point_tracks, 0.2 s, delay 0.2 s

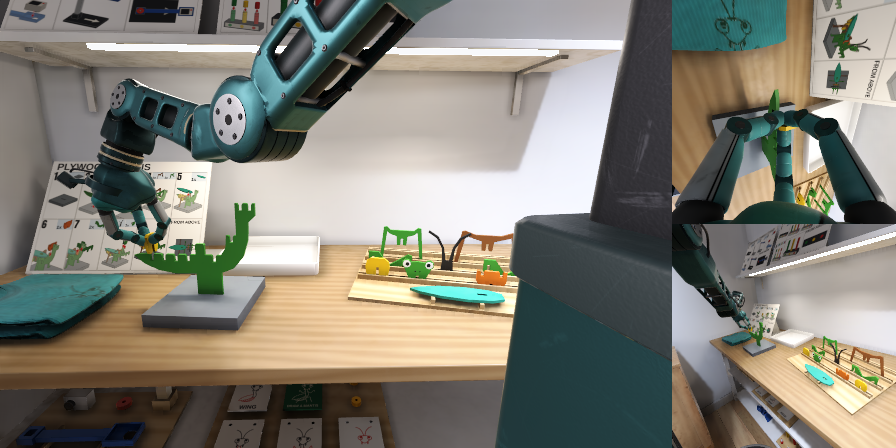R -365 24 622, -8 74 67, 53 -53 66, 2, tips 0 -7 152, 6 3 152, -13 7 151. Base. Camera 1073, 0 -97 -24
0: (121.3, 183.7, 0.542)
1: (138.2, 238.8, 0.614)
2: (148.8, 232.3, 0.629)
3: (0.000, -0.007, 0.152)
4: (0.006, 0.003, 0.152)
5: (-0.013, 0.007, 0.151)
base: (0.000, 0.000, 0.000)

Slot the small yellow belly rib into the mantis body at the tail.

0: (123.5, 191.3, 0.546)
1: (139.8, 245.0, 0.619)
2: (149.5, 239.2, 0.632)
3: (0.000, 0.004, 0.146)
4: (-0.009, -0.005, 0.143)
5: (0.001, 0.000, 0.144)
